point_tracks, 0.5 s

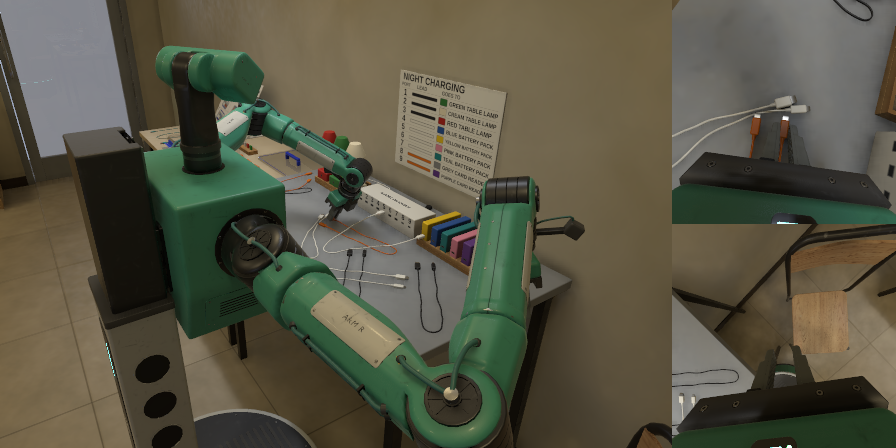R 321 143 845, 25 87 43, -2 45 -89, 25. L -11 -27 1605, -37 61 70, 70 -31 64, 12. Base. Camera 723, 1 -89 -45
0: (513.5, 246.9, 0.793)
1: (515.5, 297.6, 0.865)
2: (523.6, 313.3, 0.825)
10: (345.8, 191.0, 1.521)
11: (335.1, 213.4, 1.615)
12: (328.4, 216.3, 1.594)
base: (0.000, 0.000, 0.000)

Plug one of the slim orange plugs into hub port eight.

0: (513.5, 247.0, 0.793)
1: (515.5, 297.7, 0.865)
2: (523.7, 313.4, 0.825)
10: (351.8, 177.1, 1.468)
11: (343.2, 200.8, 1.565)
12: (337.9, 202.1, 1.555)
